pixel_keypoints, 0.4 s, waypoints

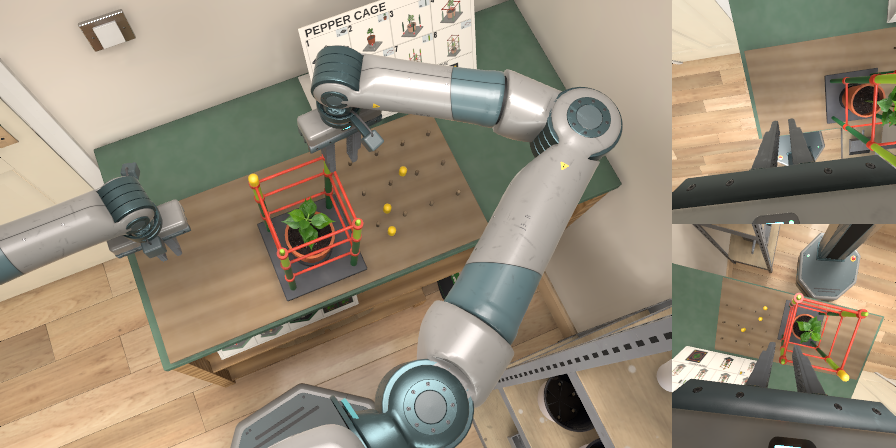R 9 -117 1127, 2 35 94, -89 44 -14, 32. L -315 51 1181, 0 30 95, 92 -37 11, 18. Base. Camera 1428, 0 -30 -95

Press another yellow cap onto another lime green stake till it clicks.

R545398625556433611535453611 L316511500 B500500500
